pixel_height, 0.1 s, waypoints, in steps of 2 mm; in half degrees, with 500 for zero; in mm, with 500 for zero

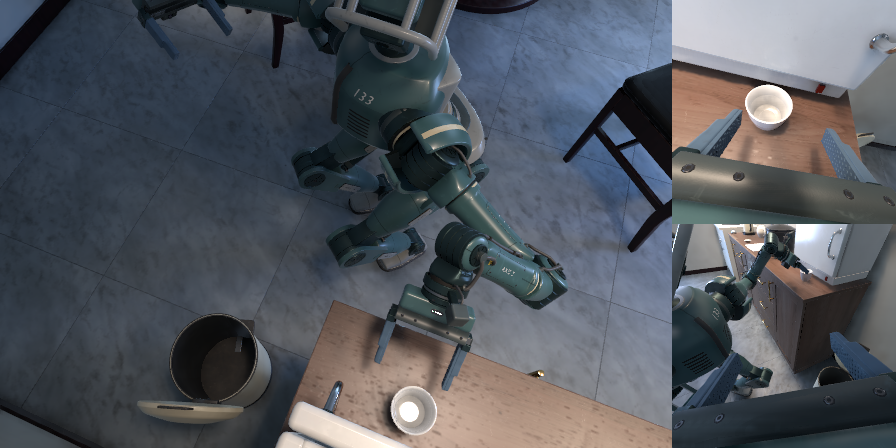R -245 646 660, 60 40 -69, -66 -23 -71, 110. L 125 771 99, -31 57 -76, -93 -1 37, 100. Camera 1707, 0 91 41, 100 0 0

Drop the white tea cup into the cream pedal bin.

R199038531 L427373466500496500500
